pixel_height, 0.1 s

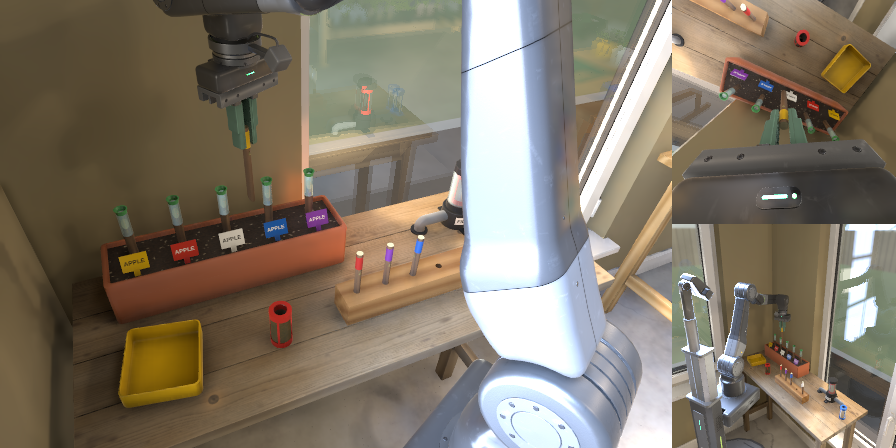R -125 351 632, 1 100 0, -60 0 -80, 12. Base. Camera 684, 3 63 77, 100 -4 0

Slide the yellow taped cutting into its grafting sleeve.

R199134336500522501498 B500500500
